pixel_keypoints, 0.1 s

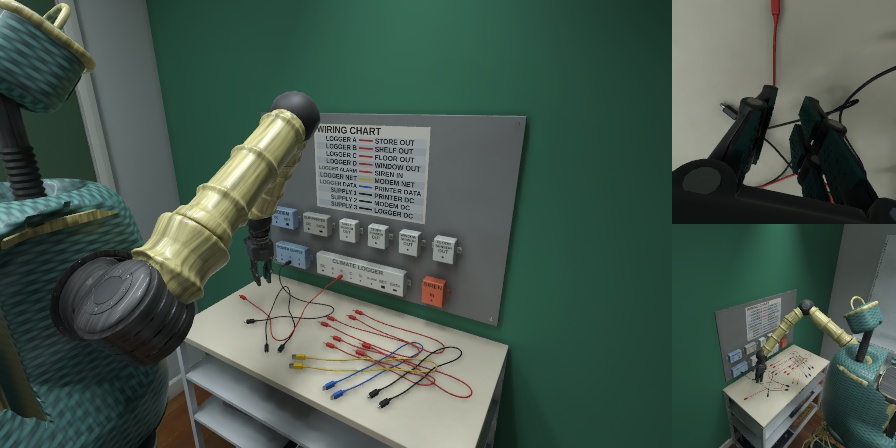R -266 191 1360, -4 90 43, 86 -19 47, 25. Camera 766, -2 -94 -34

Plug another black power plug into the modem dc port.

R423541488419589482428581491
